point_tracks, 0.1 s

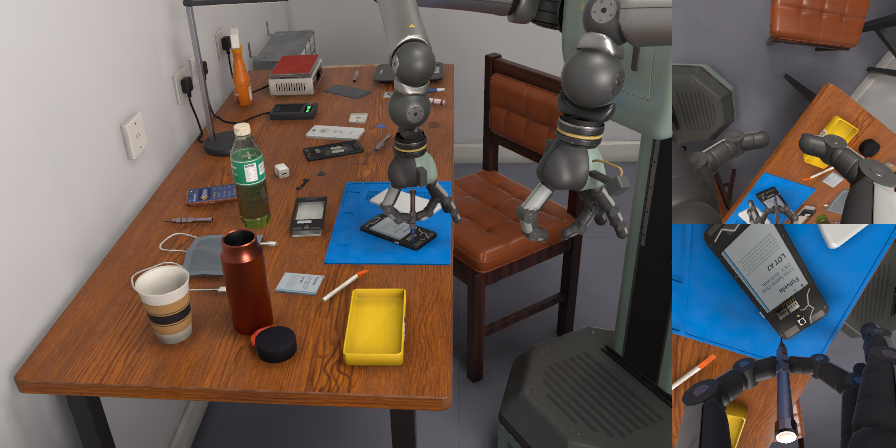R 151 -7 1406, 9 86 49, 95 -22 22, 5, tips 0 -13 129, 23 81 144, 0 10 131, -23 81 144. L 310 21 1030, -9 90 42, -92 9 -38, 26, tips 0 23 129, 23 -102 129, 0 -21 131, -23 -102 129. Base. Camera 770, -8 -87 -49
0: (410.3, 163.8, 1.347)
1: (406.6, 221.1, 1.404)
2: (418.6, 218.2, 1.409)
3: (0.000, -0.013, 0.129)
4: (0.023, 0.081, 0.144)
5: (0.000, 0.010, 0.131)
6: (-0.023, 0.081, 0.144)
10: (571.6, 158.8, 0.979)
11: (539.3, 239.5, 1.021)
12: (565.6, 236.4, 1.039)
13: (0.000, 0.023, 0.129)
14: (0.023, -0.102, 0.129)
15: (0.000, -0.021, 0.131)
16: (-0.023, -0.102, 0.129)
base: (0.000, 0.000, 0.000)

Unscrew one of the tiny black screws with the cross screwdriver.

0: (410.7, 163.9, 1.346)
1: (407.4, 219.8, 1.407)
2: (417.6, 220.2, 1.403)
3: (0.000, 0.007, 0.115)
4: (0.023, 0.082, 0.144)
5: (0.000, -0.023, 0.095)
6: (-0.023, 0.082, 0.144)
10: (571.5, 158.7, 0.979)
11: (539.2, 239.4, 1.021)
12: (565.7, 236.3, 1.039)
13: (0.000, 0.024, 0.129)
